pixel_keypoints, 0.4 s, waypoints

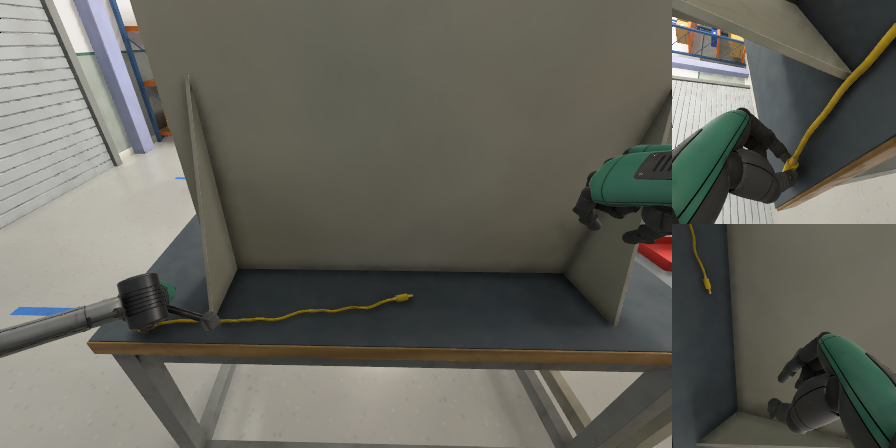R 344 6 352, 49 47 74, -60 -43 67, 11, tips 15 29 124, 15 65 126, 7 43 74, -10 41 66, -22 39 60. L -379 200 573, -55 73 40, 11 54 -83, 1, tips 14 -35 124, 16 -58 126, 7 -45 63, -10 -43 56, -22 -42 50. Base. Head 0 28. Camera 498, 0 -84 -54

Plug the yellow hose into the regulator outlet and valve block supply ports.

R803418501786513505761499497t500500500i500500500m500500499r500500500l500500500 L331590502312652507315641498t504481493i503518493m500500499r500500499l501501501 B500500500
